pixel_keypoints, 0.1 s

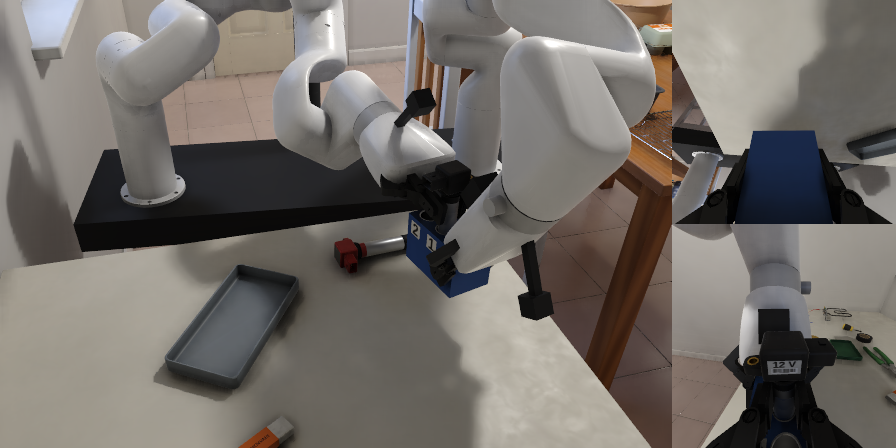R 132 -29 745, 41 64 -65, -91 24 -34, 21. L 161 46 751, -22 46 86, -90 26 -36, 60. Camera 575, -1 -82 -57

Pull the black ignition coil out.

R559384500612460495598467505 L673484498605564501650541496
